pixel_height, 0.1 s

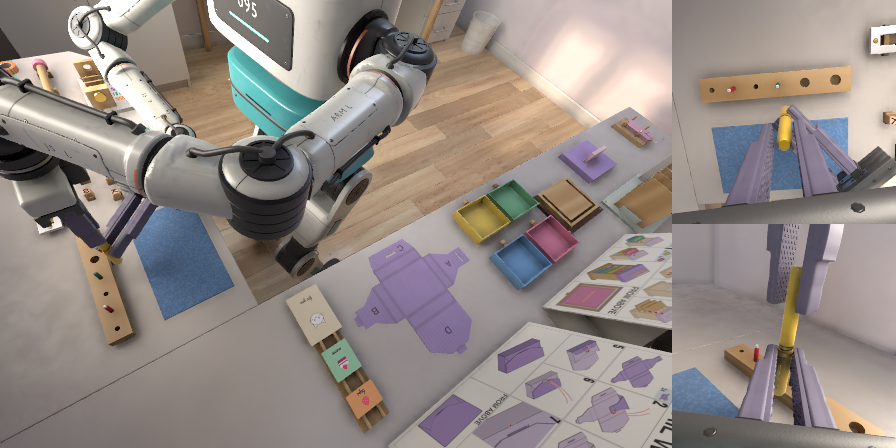R -325 582 270, -29 14 -95, -96 0 29, 16. L -325 514 265, -1 100 -3, -60 2 80, 22. Base. Camera 661, 14 84 52, 99 -16 0

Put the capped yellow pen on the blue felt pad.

R109247079500500500494 L090231148501446501500 B500500500
